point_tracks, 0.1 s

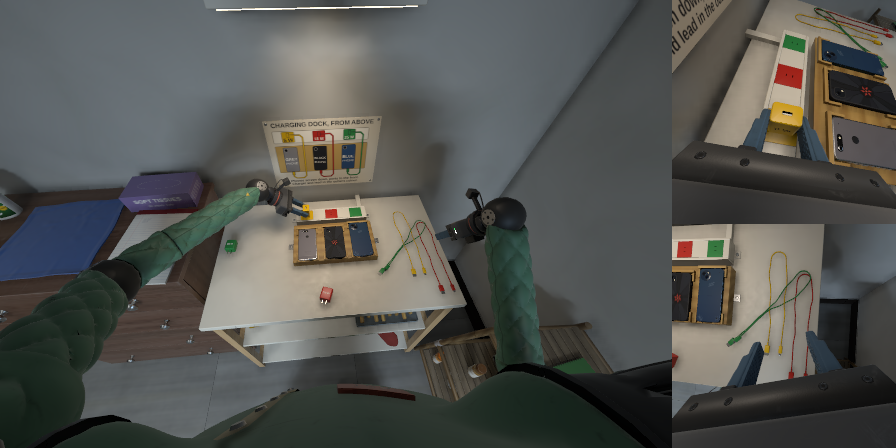R 357 29 773, -17 23 96, 93 -27 24, 60. L -131 -57 1024, 79 34 52, 9 76 -64, 38. Base. Head -6 50. Camera 1611, 0 -64 -77
0: (474.8, 223.4, 0.658)
1: (437.0, 235.6, 0.764)
2: (457.7, 228.6, 0.782)
10: (277.9, 198.5, 0.962)
11: (303.9, 214.6, 1.005)
12: (303.8, 204.7, 1.042)
base: (0.000, 0.000, 0.000)
head: (-0.105, 0.872)

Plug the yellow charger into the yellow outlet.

0: (474.8, 223.3, 0.658)
1: (437.0, 235.5, 0.764)
2: (457.7, 228.5, 0.782)
10: (278.1, 198.2, 0.960)
11: (304.0, 215.8, 1.000)
12: (303.7, 203.1, 1.046)
